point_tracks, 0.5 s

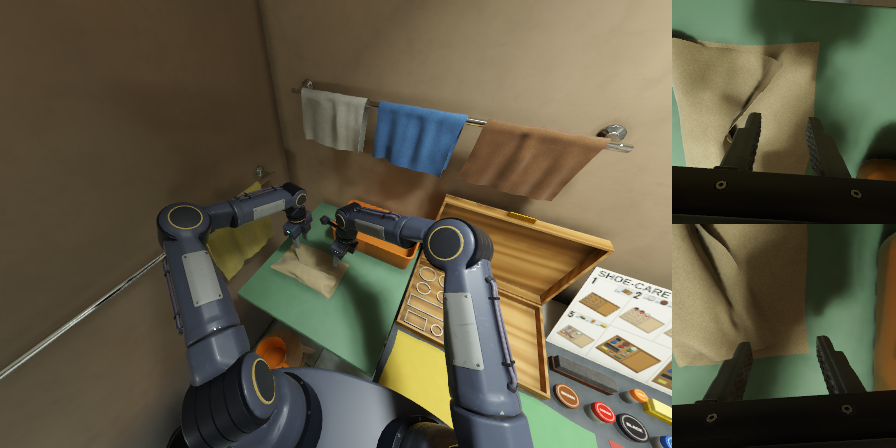R 16 123 822, -11 65 75, 50 -62 61, 57. L -135 65 869, 1 70 71, 50 -62 60, 40. Base. Head 15 45. Camera 735, 0 -70 -71
0: (344.1, 236.6, 0.732)
1: (334.1, 264.0, 0.799)
2: (344.3, 249.2, 0.845)
10: (296.3, 217.6, 0.783)
11: (304.8, 234.8, 0.887)
12: (295.6, 245.0, 0.851)
base: (0.000, 0.000, 0.000)
head: (0.260, 0.787)

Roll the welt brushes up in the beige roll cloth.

0: (335.1, 234.6, 0.769)
1: (330.4, 262.1, 0.833)
2: (339.4, 249.5, 0.875)
10: (299.2, 219.4, 0.819)
11: (306.6, 236.1, 0.921)
12: (298.8, 245.0, 0.889)
head: (0.263, 0.786)
